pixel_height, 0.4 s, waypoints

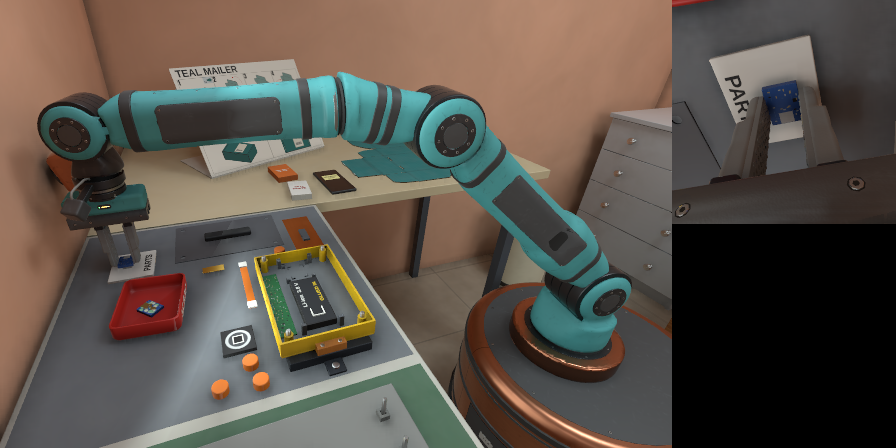R -359 370 530, 1 100 0, -94 1 -34, 23. Base. Camera 395, 1 49 87, 100 -2 0

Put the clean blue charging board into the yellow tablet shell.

R143239062500500500477 B499500500
